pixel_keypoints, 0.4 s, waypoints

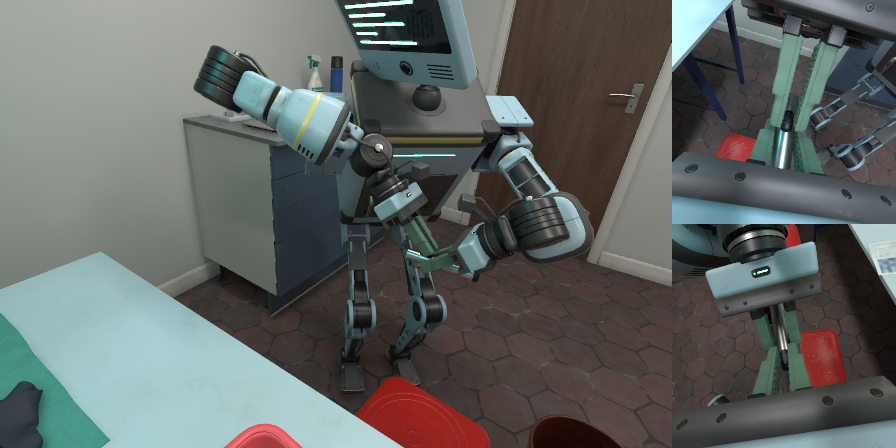R 178 45 708, 53 85 -1, -57 35 -74, 12. L 185 76 719, -65 37 66, 56 -35 75, 23. Camera 1222, 3 -90 -44

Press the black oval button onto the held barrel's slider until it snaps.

R557458503592533497588539510 L649526501594553489590559512
